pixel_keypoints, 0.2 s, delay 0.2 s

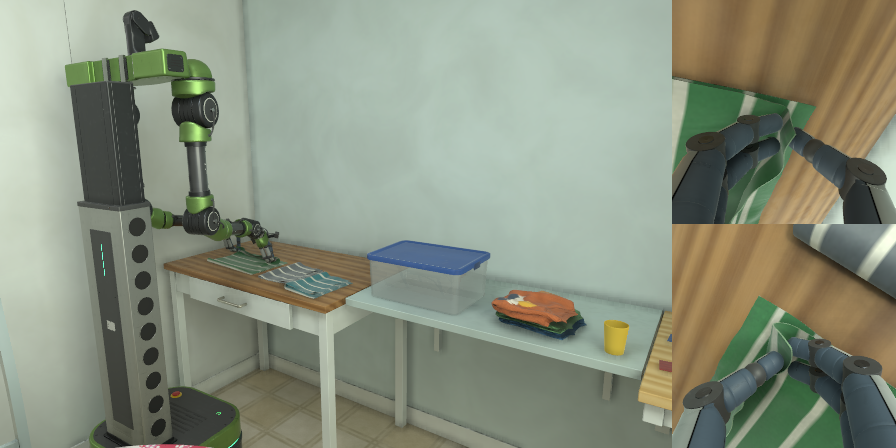R -290 153 2213, 33 79 52, 0 55 -84, 2, tips 0 -9 143, 12 10 146, -12 10 146. L -486 116 2413, 35 77 54, 34 -64 69, 3, tips 0 10 143, 12 -10 145, -12 -10 146. Base. Camera 1400, -2 -98 -20

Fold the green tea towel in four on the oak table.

R425516503436543507435551498t500487502i500511501m500511501 L391505502405527505400537498t500512502i500489501m500489501 B500500500
